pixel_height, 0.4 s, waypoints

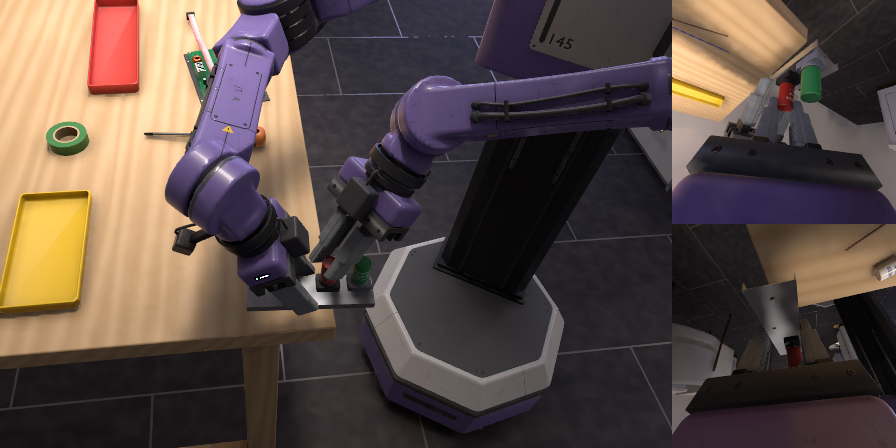R 17 625 415, 47 88 5, -9 0 100, 43. L 47 581 424, -46 82 -35, 62 1 -79, 20. Camera 711, 7 77 64, 100 -9 0

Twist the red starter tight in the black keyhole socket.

R302286087500500500490 L328260130500537500496
